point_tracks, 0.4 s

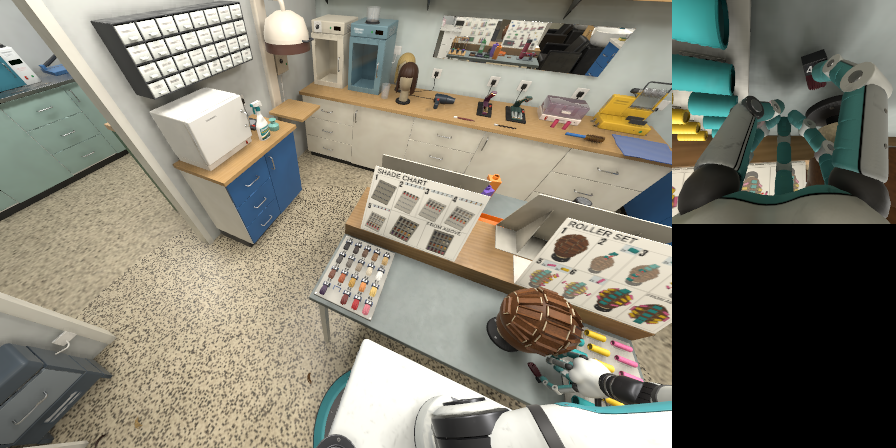R 719 459 732, 1 24 97, -44 -87 22, 10, tips 0 -13 147, 59 -21 145, 8 10 147, -8 10 147, -12 -4 147. Base. Head 25 50. Camera 904, 0 -64 -77
0: (596.2, 379.4, 0.616)
1: (557.9, 367.9, 0.729)
2: (552.0, 358.8, 0.735)
3: (0.000, -0.013, 0.147)
4: (0.059, -0.021, 0.145)
5: (0.008, 0.010, 0.147)
6: (-0.008, 0.010, 0.147)
7: (-0.012, -0.004, 0.147)
base: (0.000, 0.000, 0.000)
head: (0.438, 0.873)

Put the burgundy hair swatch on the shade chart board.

0: (595.5, 393.5, 0.599)
1: (556.0, 378.9, 0.713)
2: (550.3, 369.9, 0.719)
3: (0.000, -0.012, 0.147)
4: (0.070, -0.029, 0.145)
7: (-0.011, -0.004, 0.147)
